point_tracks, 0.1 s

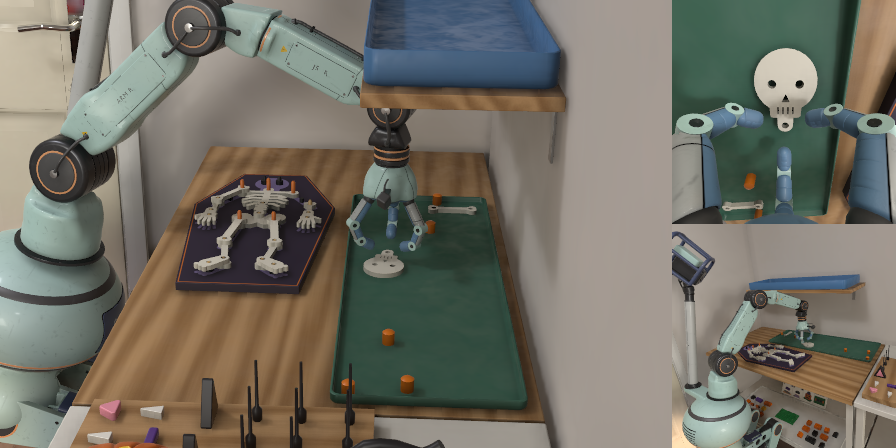R 90 35 1779, -1 92 38, -77 -25 59, 51, tips 0 -33 133, 29 17 135, -29 17 135. Base. Camera 745, 1 -92 -38
0: (389.8, 177.9, 1.733)
1: (404.4, 249.2, 1.758)
2: (371.2, 238.2, 1.800)
3: (0.000, -0.033, 0.133)
4: (0.029, 0.017, 0.135)
5: (-0.029, 0.017, 0.135)
base: (0.000, 0.000, 0.000)

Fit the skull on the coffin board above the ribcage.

0: (388.7, 183.0, 1.739)
1: (403.4, 253.9, 1.765)
2: (370.6, 242.7, 1.807)
3: (0.000, -0.034, 0.133)
4: (0.030, 0.017, 0.135)
5: (-0.029, 0.017, 0.134)
